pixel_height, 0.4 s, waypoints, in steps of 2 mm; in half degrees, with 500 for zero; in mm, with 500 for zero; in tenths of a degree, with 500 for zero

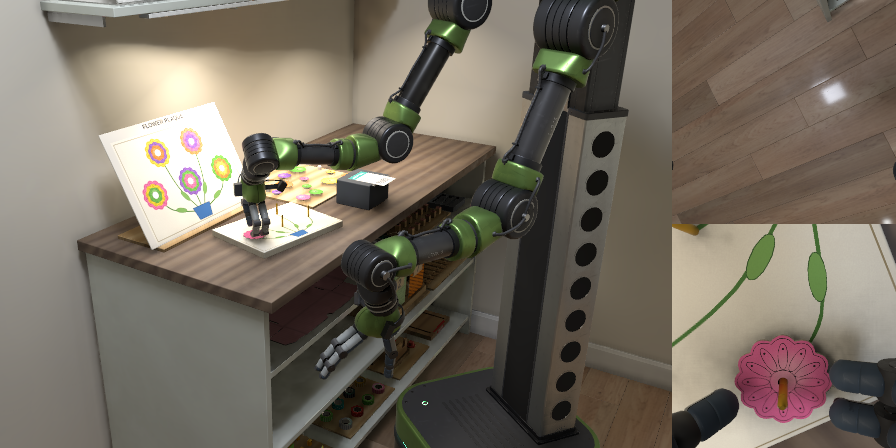R -197 702 1629, 0 100 2, 39 2 -92, 47, tips 0 -32 129, 12 32 131, -12 31 131. L 47 773 1136, -34 94 -1, 86 31 40, 126, tips 0 75 145, 12 -74 147, -12 -74 147. Base. Camera 1538, 0 39 92, 100 -1 0

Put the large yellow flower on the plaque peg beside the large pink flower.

R263203443500507500502t500500500i500501500m500502500 L356369382 B500500500
